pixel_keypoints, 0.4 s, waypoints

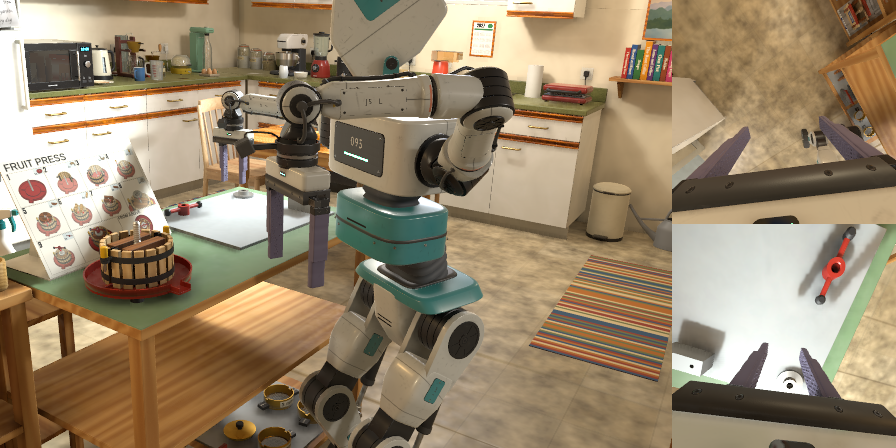R -339 -149 2158, -4 95 30, -91 -16 37, 58. L -67 65 1054, -4 95 30, -52 -28 81, 128. Base. Camera 630, 4 -95 -30

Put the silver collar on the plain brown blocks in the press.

R406385552415438552396433550 L460451500 B500500500
